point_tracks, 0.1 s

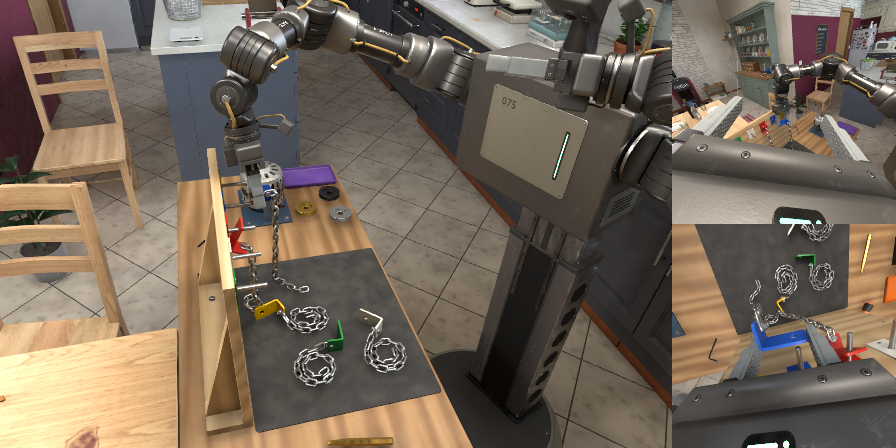R -160 -56 1027, 13 89 43, 28 39 -88, 60. L 234 -216 693, -87 -25 43, 48 -21 85, 110. Base. Camera 872, 2 -80 -60
0: (243.8, 138.6, 0.975)
1: (253.7, 189.0, 1.063)
2: (259.2, 202.2, 0.992)
10: (600.3, 77.0, 0.642)
11: (513.6, 68.1, 0.749)
12: (494.9, 62.9, 0.638)
base: (0.000, 0.000, 0.000)

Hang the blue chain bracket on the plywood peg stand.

0: (243.0, 138.4, 0.976)
1: (254.0, 189.7, 1.058)
2: (257.8, 201.2, 0.996)
10: (600.7, 76.9, 0.642)
11: (514.0, 68.0, 0.749)
12: (495.3, 62.7, 0.638)
